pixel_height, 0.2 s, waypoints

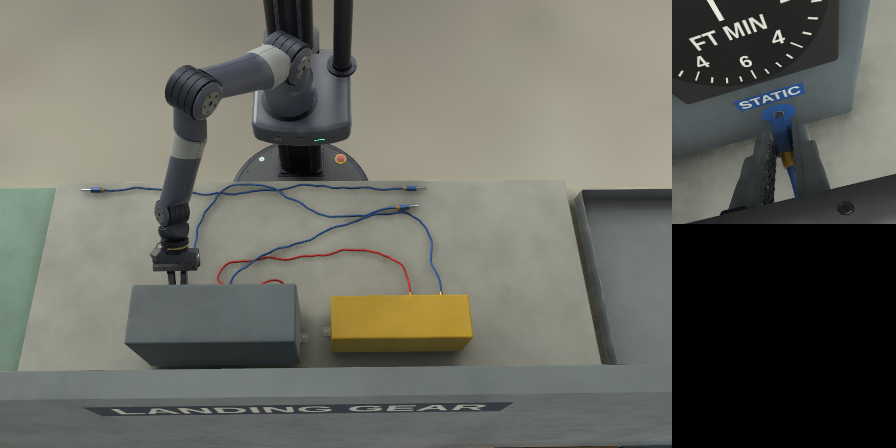R -391 1498 514, 2 65 -76, -100 1 -2, 16. Base. Camera 1547, 1 90 43, 100 -1 0

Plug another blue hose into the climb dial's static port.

R178301050498500501484
